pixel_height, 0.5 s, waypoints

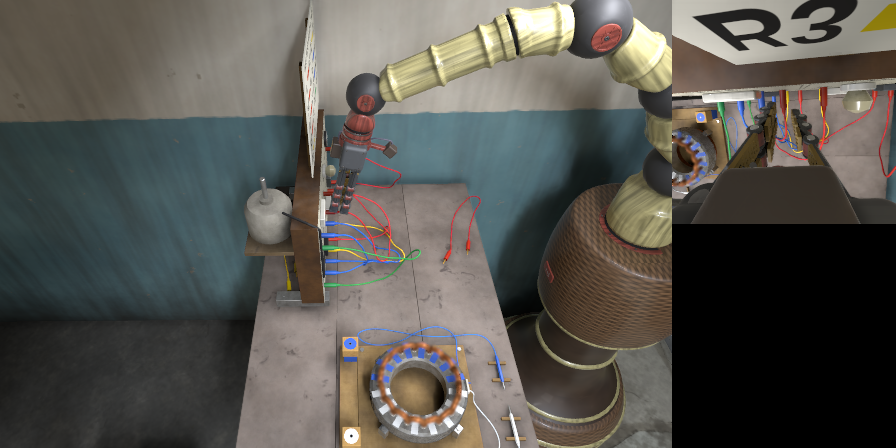R -15 746 777, -22 97 -9, 3 10 99, 23. Base. Camera 984, -2 73 69, 100 3 0

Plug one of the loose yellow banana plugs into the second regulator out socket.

R365192269511500500500 B500500500
